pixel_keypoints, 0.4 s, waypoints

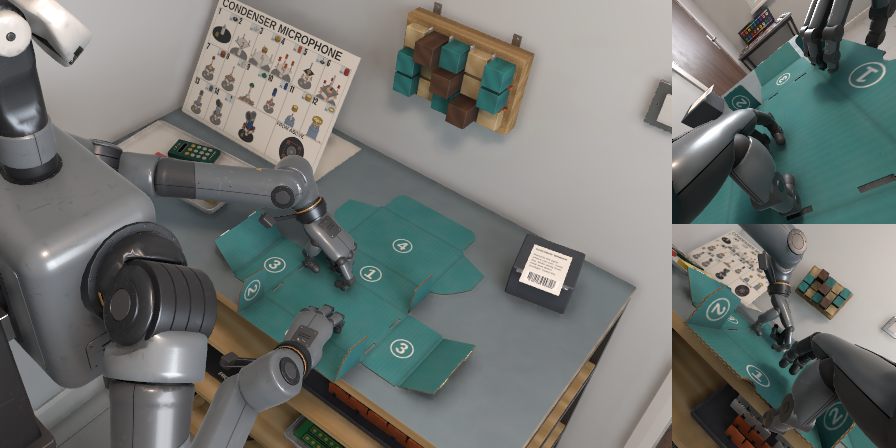R -43 209 1306, 13 38 91, 40 -86 31, 64, tips 17 5 124, 27 86 125, 6 86 125, -16 86 121. L -14 107 1459, -7 74 66, -85 -39 35, 25, tips 17 -18 107, 26 -74 108, 6 -44 75, -13 -40 67. Camera 1059, 7 -74 -67

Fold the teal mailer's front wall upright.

R475608499473676493490624496t500504500i500499500m500500500r500500500 L496519505480577506501593504t500501501i501494503m500500499r500500500
